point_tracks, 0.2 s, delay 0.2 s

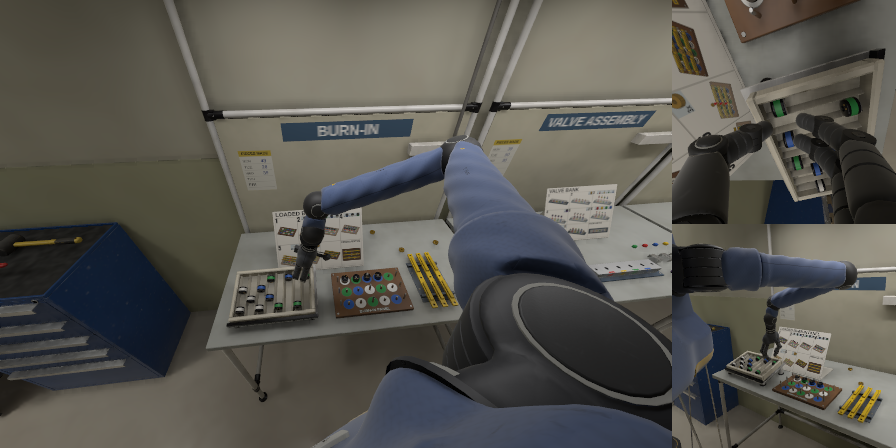R -137 190 929, -23 62 75, -22 72 -66, 28, tips 0 -26 176, 15 25 178, -15 24 178. Base. Camera 888, 0 -77 -64
0: (305.9, 253.9, 0.839)
1: (303.8, 264.1, 0.945)
2: (300.2, 274.0, 0.913)
3: (0.000, -0.026, 0.176)
4: (0.015, 0.025, 0.178)
5: (-0.015, 0.024, 0.178)
base: (0.000, 0.000, 0.000)

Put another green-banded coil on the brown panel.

0: (306.2, 255.4, 0.848)
1: (304.1, 265.3, 0.953)
2: (300.5, 275.1, 0.922)
4: (0.015, 0.024, 0.178)
5: (-0.015, 0.025, 0.178)
